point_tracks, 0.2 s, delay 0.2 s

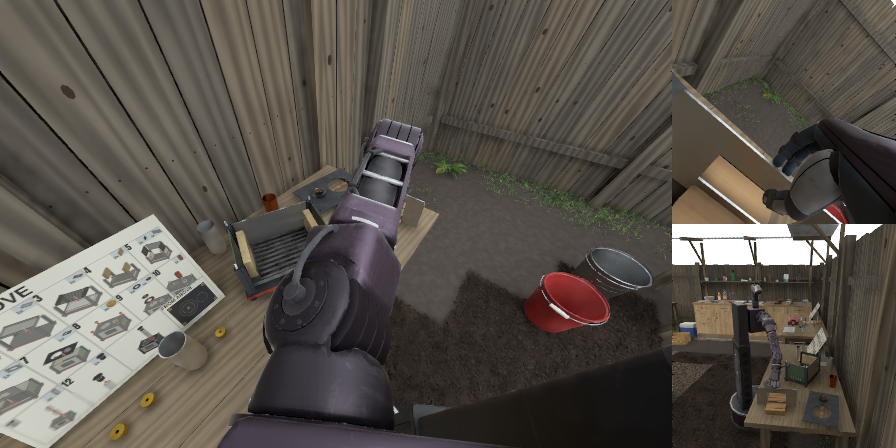R 214 -126 842, 9 61 79, 61 -66 44, 22, tips 13 22 104, 20 57 105, 5 57 105, -8 34 55, -18 33 50. Base. Head -85 46. Camera 1373, 0 -69 -72
0: (395.6, 163.5, 0.748)
1: (389.0, 193.0, 0.833)
2: (394.5, 186.3, 0.852)
3: (0.013, 0.022, 0.104)
4: (0.020, 0.057, 0.105)
5: (0.005, 0.057, 0.105)
6: (-0.008, 0.034, 0.055)
7: (-0.018, 0.033, 0.050)
base: (0.000, 0.000, 0.000)
head: (-1.484, 0.801)

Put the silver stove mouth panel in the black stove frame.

0: (395.7, 163.5, 0.748)
1: (389.7, 192.2, 0.835)
2: (393.9, 187.1, 0.850)
3: (0.013, 0.027, 0.104)
4: (0.020, 0.053, 0.105)
5: (0.005, 0.053, 0.105)
7: (-0.017, 0.033, 0.050)
